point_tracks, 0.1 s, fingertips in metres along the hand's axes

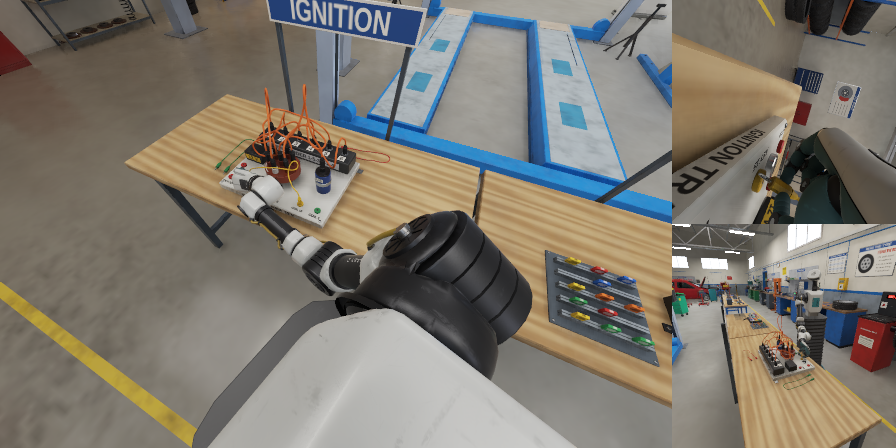R -319 -170 838, -8 -47 88, -100 6 -6, 3, tips 17 32 105, 19 55 108, 7 45 62, -10 43 56, -22 41 51. Base. Head -50 55. Camera 664, 2 -56 -83
0: (240.4, 188.0, 0.732)
1: (253.0, 177.3, 0.839)
2: (246.7, 177.6, 0.837)
3 thumb: (0.017, 0.032, 0.105)
4 index: (0.019, 0.055, 0.108)
5 middle: (0.007, 0.045, 0.062)
6 ring: (-0.010, 0.043, 0.056)
7 little: (-0.022, 0.041, 0.051)
base: (0.000, 0.000, 0.000)
head: (-0.871, 0.961)

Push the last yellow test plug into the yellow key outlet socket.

0: (240.4, 187.9, 0.732)
1: (252.5, 177.3, 0.839)
2: (247.1, 177.5, 0.838)
3 thumb: (0.017, 0.034, 0.104)
4 index: (0.020, 0.048, 0.104)
5 middle: (0.007, 0.044, 0.063)
7 little: (-0.021, 0.041, 0.052)
